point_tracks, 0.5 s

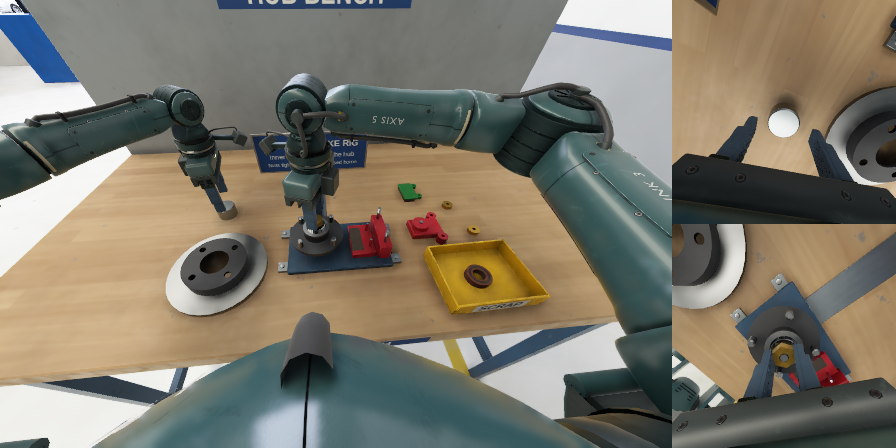R -42 -12 445, 0 69 72, 31 -69 66, 26. L -284 -67 554, -1 70 72, 28 69 -67, 68. Base. Head -5 46. Camera 411, 0 -69 -72
0: (308.8, 163.7, 0.359)
1: (309.7, 225.0, 0.430)
2: (318.1, 209.5, 0.460)
10: (199.3, 150.9, 0.468)
11: (218.8, 207.4, 0.524)
12: (221.2, 185.7, 0.583)
base: (0.000, 0.000, 0.000)
head: (-0.089, 0.803)

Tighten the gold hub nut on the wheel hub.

0: (310.5, 164.0, 0.358)
1: (306.4, 218.1, 0.443)
2: (323.7, 215.9, 0.448)
10: (199.4, 150.9, 0.467)
11: (218.9, 207.5, 0.524)
12: (221.3, 185.7, 0.583)
